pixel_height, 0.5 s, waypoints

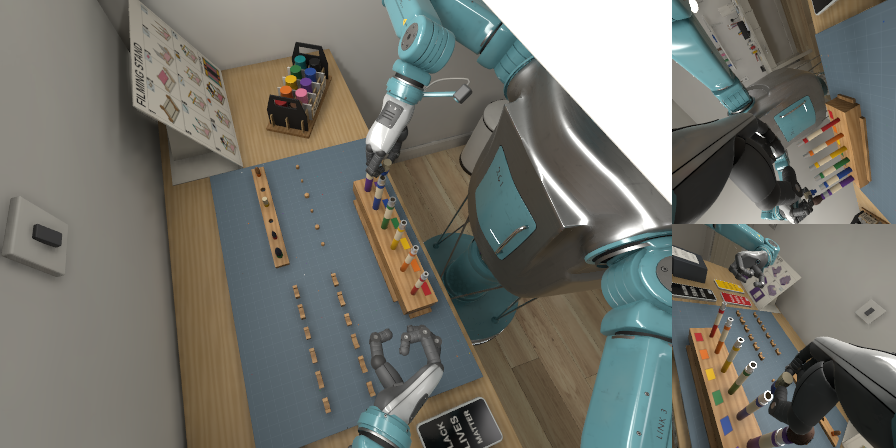R 95 512 381, 4 99 -9, -67 -4 -74, 2, tips 18 34 106, 18 58 108, 6 45 63. L 99 514 82, -17 31 94, -98 0 -17, 12, tips 17 -28 107, 18 -66 107, 6 -43 74. Base. Camera 717, 0 89 45, 100 0 0

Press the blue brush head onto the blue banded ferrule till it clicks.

R383170201500500499498t501509495i502490494m500500500 L397323203500500500499t500500499i500500500m500500500 B500500500
